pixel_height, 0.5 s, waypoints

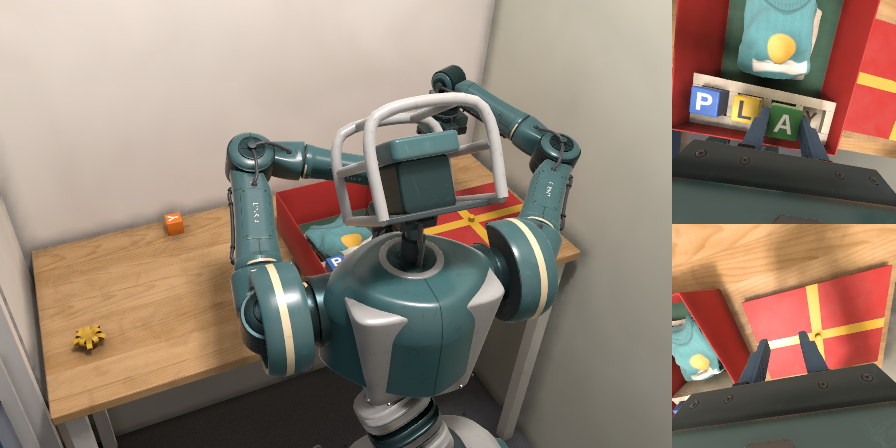R 264 856 1370, -1 100 0, 92 1 38, 41. L 123 890 1103, -12 95 29, 92 0 39, 39. Base. Camera 1033, 1 61 79, 100 -2 0

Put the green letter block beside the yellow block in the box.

R436158177 L385238139500499500494 B500500500
